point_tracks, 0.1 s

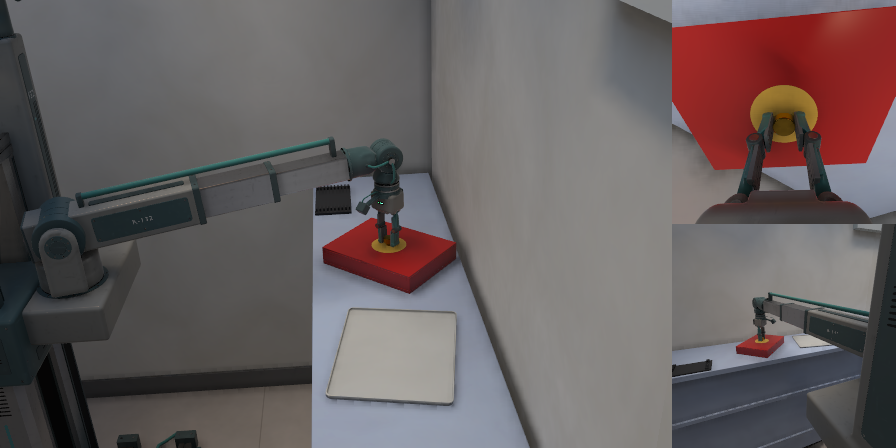R 136 37 1896, 6 90 44, -74 -25 62, 26. Base. Camera 938, -6 -90 -44
0: (386.2, 194.7, 1.844)
1: (394.9, 239.6, 1.882)
2: (380.7, 234.9, 1.911)
base: (0.000, 0.000, 0.000)

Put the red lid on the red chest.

0: (386.2, 194.7, 1.844)
1: (397.6, 240.5, 1.877)
2: (378.2, 234.0, 1.916)
